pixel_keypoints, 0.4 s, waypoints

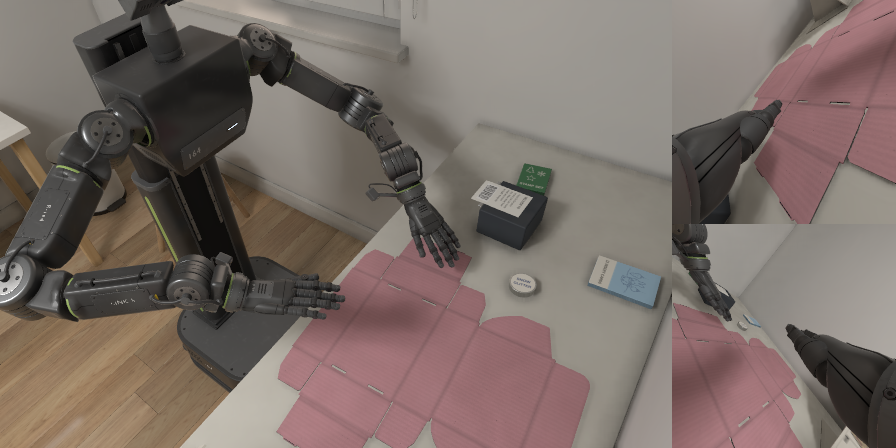R -56 156 870, 55 60 58, 84 -36 -42, 23, tips 46 87 63, 22 120 82, 4 126 89, -15 122 81, -34 103 71. L 194 55 1102, 14 76 63, -47 -51 72, 23, tips 46 -87 62, 22 -118 85, 4 -129 85, -14 -122 82, -34 -103 72. Base. Camera 1665, -9 -70 -71

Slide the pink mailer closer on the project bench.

R441639496463696501481691508t501500500i500500500m500499500r500500500l501499501 L577505529576559523584573526t501500500i501497496m500500500r500500500l501500500 B500500500
